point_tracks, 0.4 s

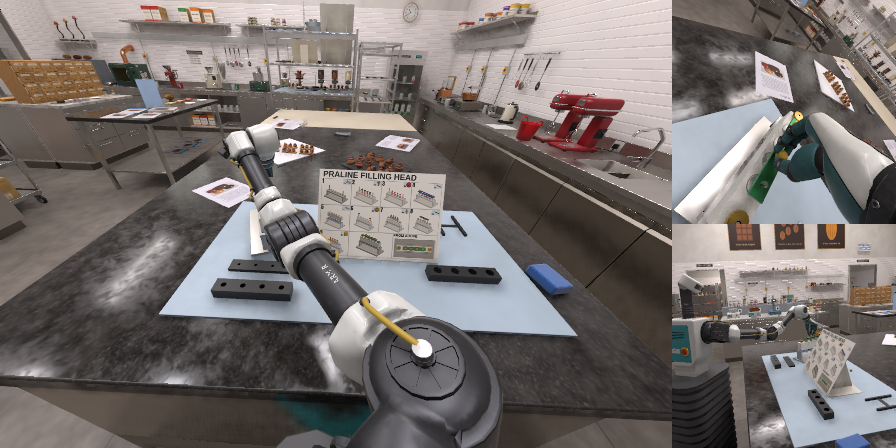R -263 -119 780, -4 81 58, -47 -53 71, 6, tips 15 36 125, 24 55 124, 6 60 125, -10 43 56, -22 42 51. Base. Head -58 34. Camera 563, 3 -81 -58
0: (253.5, 154.9, 0.710)
1: (260.5, 190.5, 0.771)
2: (258.7, 187.4, 0.790)
3: (0.015, 0.036, 0.125)
4: (0.024, 0.055, 0.124)
5: (0.006, 0.060, 0.125)
6: (-0.010, 0.043, 0.056)
7: (-0.022, 0.042, 0.051)
base: (0.000, 0.000, 0.000)
head: (-1.016, 0.599)

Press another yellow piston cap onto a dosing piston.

0: (254.0, 156.7, 0.714)
1: (260.7, 191.7, 0.777)
2: (259.3, 189.2, 0.791)
3: (0.016, 0.057, 0.117)
4: (0.022, 0.048, 0.122)
5: (0.005, 0.047, 0.119)
7: (-0.021, 0.042, 0.051)
